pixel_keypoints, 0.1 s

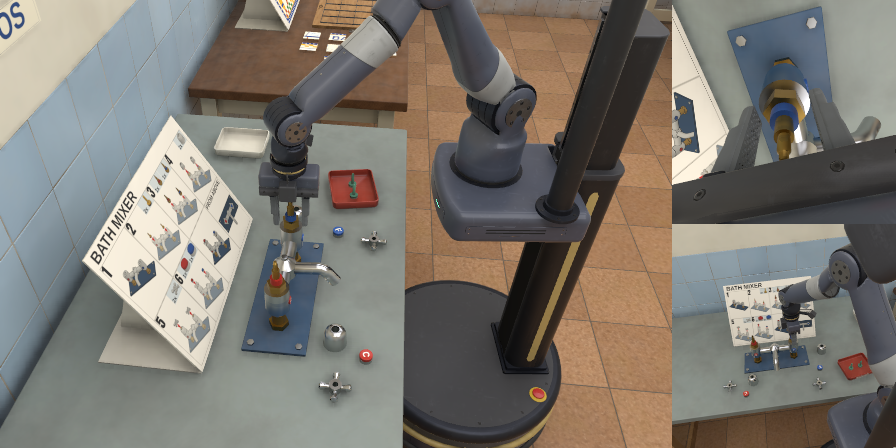R -90 -12 1193, -3 75 67, 100 4 -1, 45. Base. Camera 1732, 2 -75 -66

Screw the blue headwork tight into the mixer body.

R453418500439497490469483510 B500500500
